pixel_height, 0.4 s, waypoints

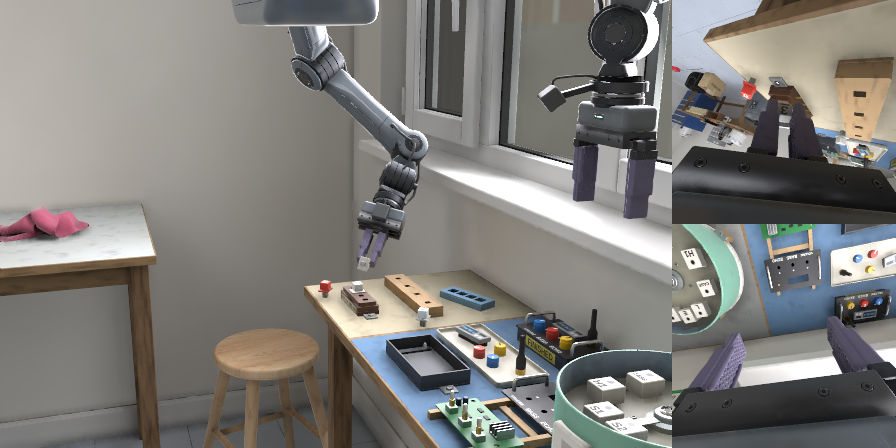R 351 209 951, 0 100 0, -31 0 95, 94. L 66 467 1545, -35 71 -62, 93 20 -30, 17. Base. Camera 534, 0 25 97, 100 0 0

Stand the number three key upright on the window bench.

R608199325 L371264068518439553490 B500500500
